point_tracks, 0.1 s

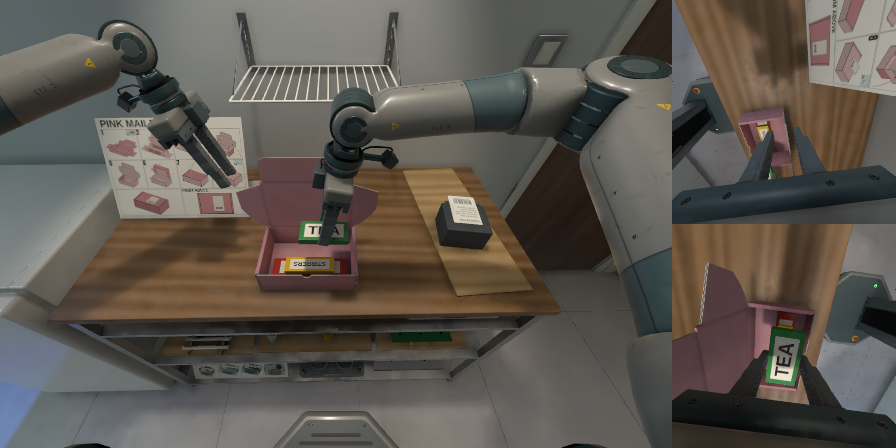R -25 11 581, -20 67 72, -2 73 -69, 56. L -250 -109 589, 31 64 70, 0 -74 68, 36. Base. Head 0 47. Camera 605, 0 -68 -73
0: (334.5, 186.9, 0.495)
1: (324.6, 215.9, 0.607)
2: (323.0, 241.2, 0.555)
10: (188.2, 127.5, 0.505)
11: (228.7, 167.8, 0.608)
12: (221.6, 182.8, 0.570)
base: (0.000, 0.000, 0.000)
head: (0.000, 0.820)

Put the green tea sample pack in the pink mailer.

0: (314.3, 206.7, 0.534)
1: (307.9, 231.4, 0.644)
2: (305.8, 254.1, 0.597)
10: (188.1, 127.5, 0.505)
11: (228.6, 167.8, 0.608)
12: (221.5, 182.8, 0.570)
